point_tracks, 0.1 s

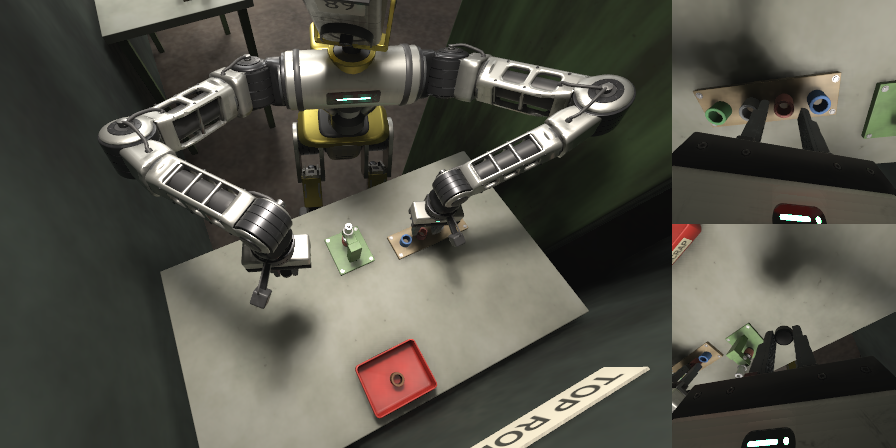R -100 92 618, 0 43 90, -100 7 -3, 24. L 232 15 811, 0 42 91, -100 7 -3, 41. Base. Camera 793, 0 -42 -91
0: (274.5, 247.5, 0.509)
1: (296.1, 268.1, 0.618)
2: (273.8, 269.7, 0.617)
10: (437.5, 207.7, 0.702)
11: (411.9, 229.7, 0.810)
12: (435.1, 228.1, 0.812)
base: (0.000, 0.000, 0.000)

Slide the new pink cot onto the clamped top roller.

0: (274.5, 247.5, 0.509)
1: (290.0, 268.6, 0.618)
2: (280.0, 269.3, 0.617)
10: (435.1, 211.1, 0.720)
11: (410.4, 232.2, 0.827)
12: (433.0, 230.7, 0.830)
